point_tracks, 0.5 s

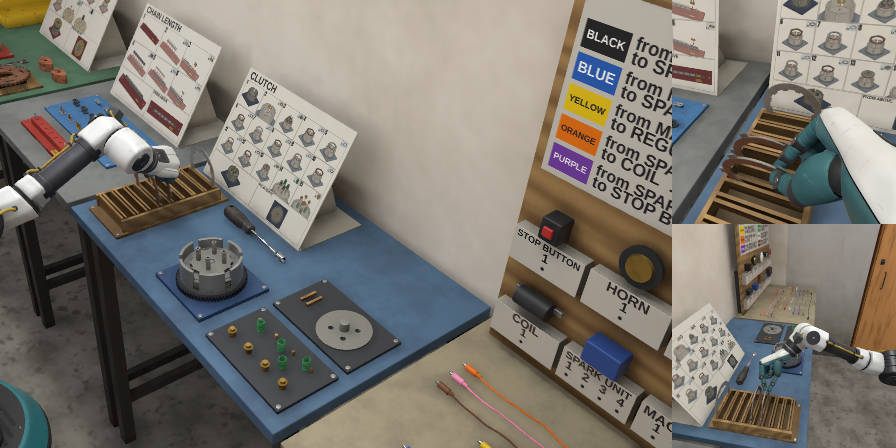R -427 -119 1666, -44 37 82, 77 -32 55, 0, tips 15 40 124, 16 53 125, 7 44 66, -10 40 59, -21 41 53. Base. Camera 1852, 7 -82 -57
0: (162.9, 148.0, 1.568)
1: (146.4, 172.9, 1.660)
2: (154.3, 170.5, 1.672)
3: (0.015, 0.040, 0.124)
4: (0.016, 0.053, 0.125)
5: (0.007, 0.044, 0.066)
6: (-0.010, 0.040, 0.059)
7: (-0.021, 0.041, 0.053)
base: (0.000, 0.000, 0.000)

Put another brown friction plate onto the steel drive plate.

0: (161.4, 124.9, 1.536)
1: (144.7, 151.7, 1.629)
2: (152.7, 149.4, 1.640)
3: (0.016, 0.049, 0.121)
4: (0.019, 0.043, 0.122)
5: (0.007, 0.045, 0.062)
6: (-0.010, 0.042, 0.057)
7: (-0.021, 0.042, 0.051)
